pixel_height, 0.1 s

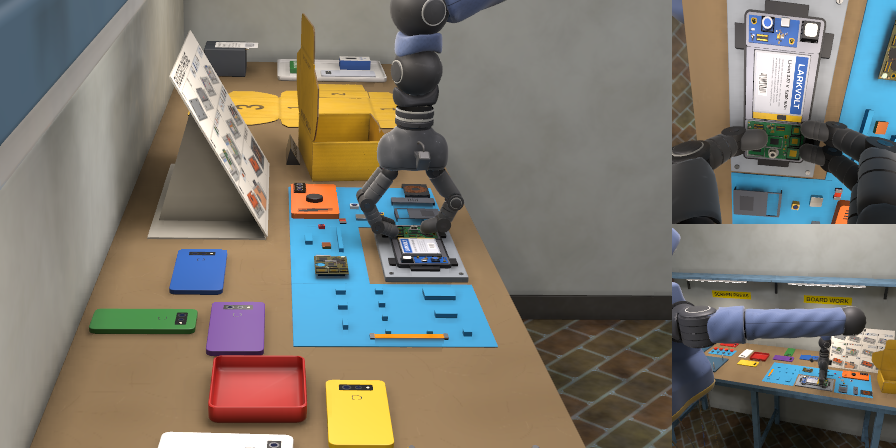R 132 603 1690, 0 100 -1, -100 0 -9, 37, tips 0 -31 158, 15 28 160, -15 29 160. Base. Camera 622, 1 33 94, 100 -3 0

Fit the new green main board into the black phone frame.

R408232018500500500506t500497500i500504500m500503500 B500500500
